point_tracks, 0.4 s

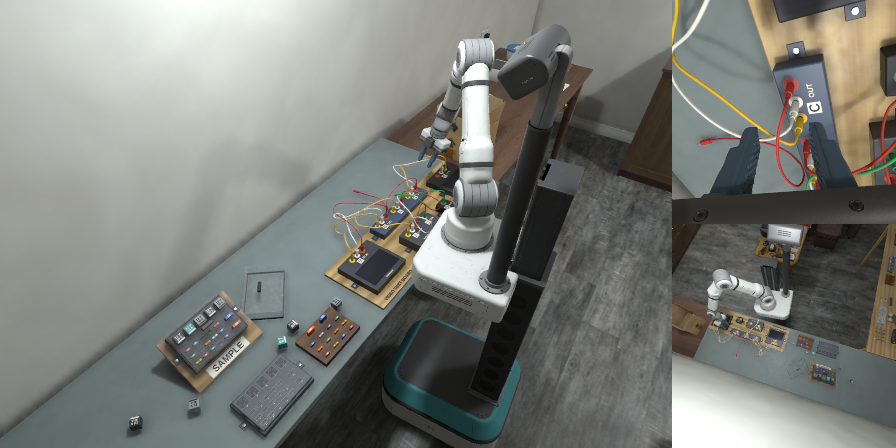R 353 -249 1866, -26 73 63, 65 61 -45, 38. Base. Camera 1279, -4 -73 -68
0: (436.2, 134.4, 1.790)
1: (418.8, 156.1, 1.879)
2: (429.7, 164.3, 1.852)
base: (0.000, 0.000, 0.000)

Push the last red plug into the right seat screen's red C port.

0: (424.8, 133.2, 1.783)
1: (410.2, 155.6, 1.875)
2: (423.2, 161.9, 1.857)
